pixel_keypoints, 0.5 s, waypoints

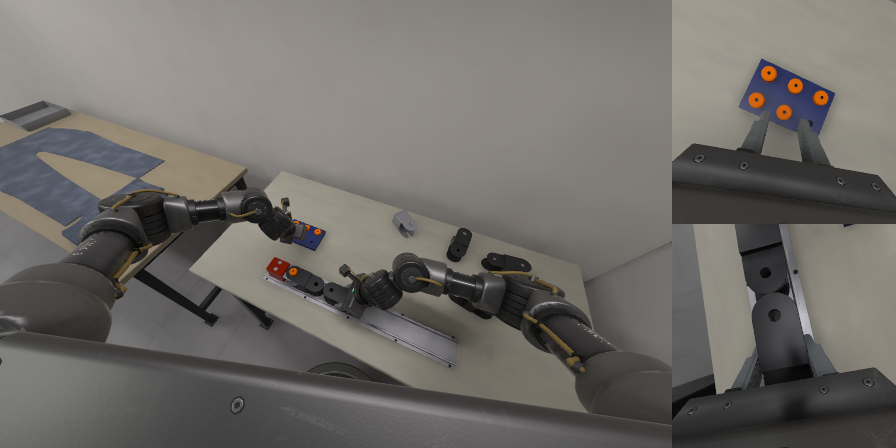R 21 236 716, -44 37 82, 42 -72 56, 52. L -145 37 827, 10 18 98, 97 18 -14, 40. Base. Camera 745, 0 -62 -79

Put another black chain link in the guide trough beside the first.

R521599508498619511505594501 L450505501 B500500500
